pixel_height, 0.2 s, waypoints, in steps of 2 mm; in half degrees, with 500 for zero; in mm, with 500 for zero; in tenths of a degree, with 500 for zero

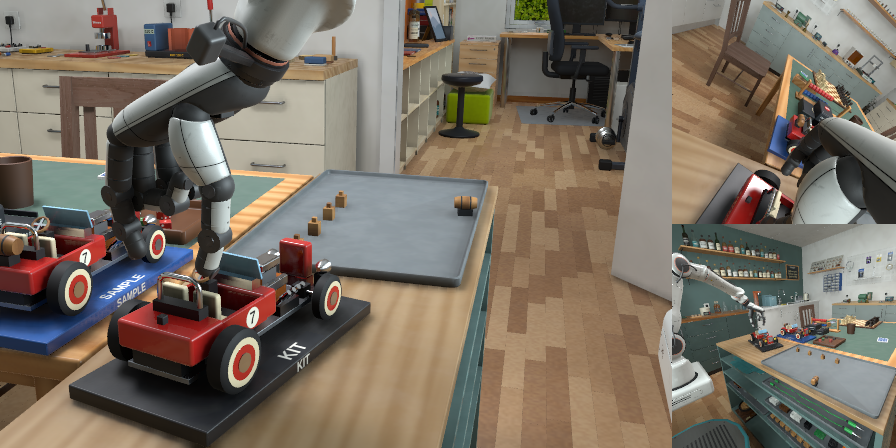R -157 236 671, -2 100 1, -88 -2 47, 41, tips 21 24 177, 21 109 178, 9 62 105, -14 57 94, -31 55 84. Base. Camera 1137, 0 30 95, 100 -1 0

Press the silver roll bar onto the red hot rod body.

R176267441500500499501t500500500i500500500m500500499r500500500l500500500
